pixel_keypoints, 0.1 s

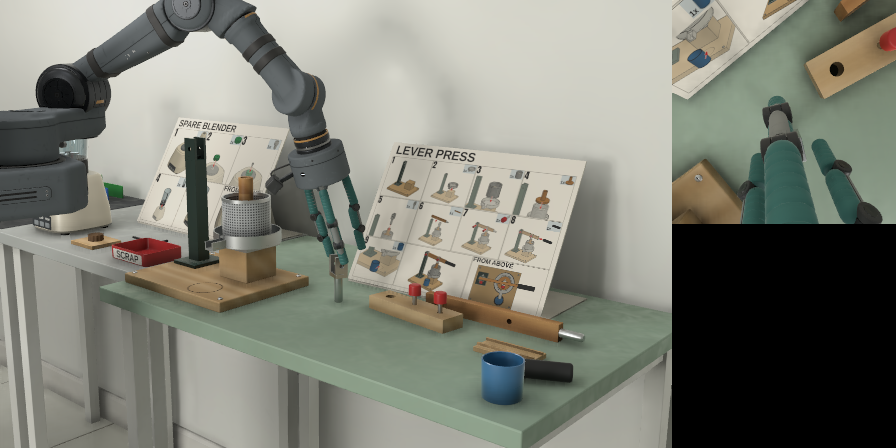R 15 46 1563, 27 91 33, 80 -2 -61, 53. Base. Camera 484, 0 -98 -22

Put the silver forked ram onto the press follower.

R489457502491547502523547502 B500500500
